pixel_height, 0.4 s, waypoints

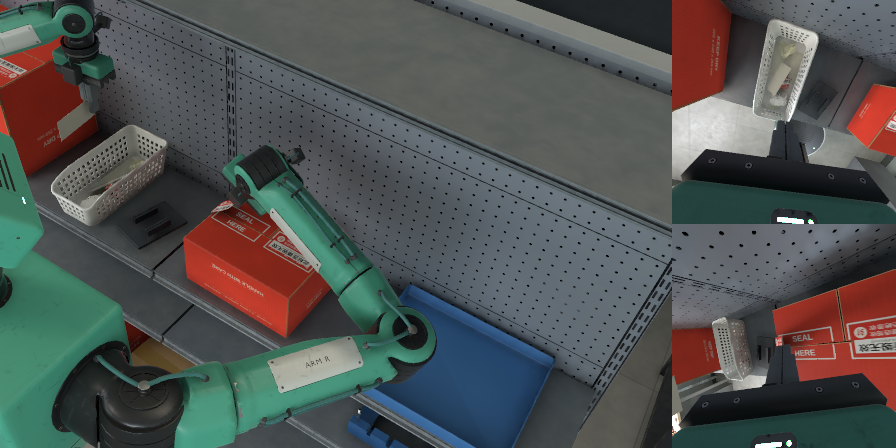R -100 980 1038, -21 81 55, 72 51 -48, 0. L -423 909 1204, 0 100 0, 90 0 -43, 0. Base. Camera 1182, 6 71 70, 100 -9 0

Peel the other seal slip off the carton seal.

R251212172500501499500 L091104273 B500500500
